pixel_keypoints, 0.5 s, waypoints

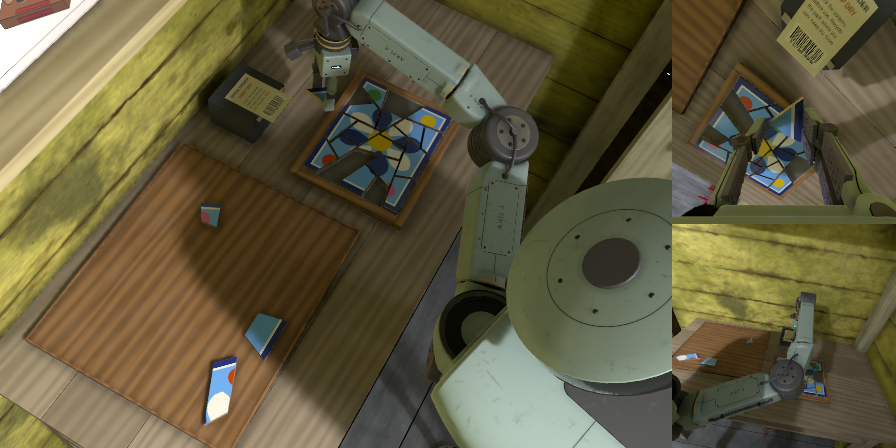R -19 -257 1429, -9 48 87, -19 -87 46, 45. Base. Camera 1267, 9 -48 -87

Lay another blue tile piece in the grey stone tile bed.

R530216548535289551510268539 B500500500
